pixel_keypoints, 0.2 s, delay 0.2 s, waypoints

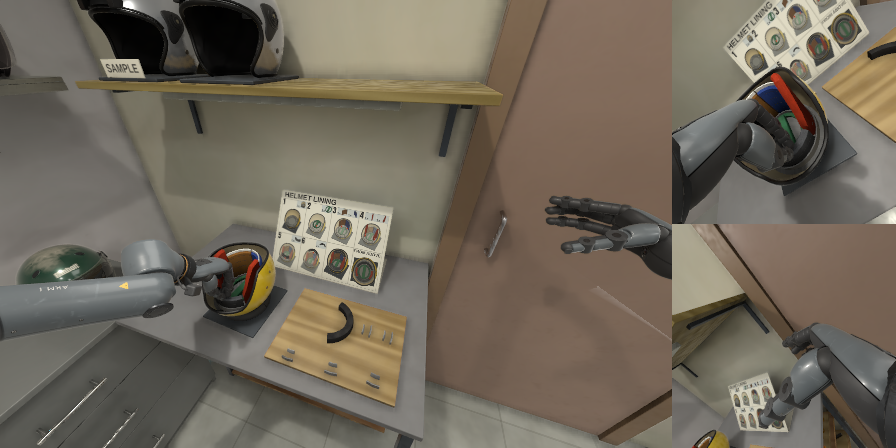R 384 1 417, -87 -5 50, 43 -58 69, 96, tips 17 -13 122, 29 106 123, 6 107 125, -18 107 121. L -289 178 640, 1 82 57, -37 53 -76, 0, tips 17 -40 123, 24 -52 124, 6 -54 124, -13 -40 63. Base. Camera 615, 0 -83 -55

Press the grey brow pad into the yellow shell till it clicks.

R829503511730530510716470509 L374550511384607504392595513t501496499i500503499m500501500r500500499 B500500500
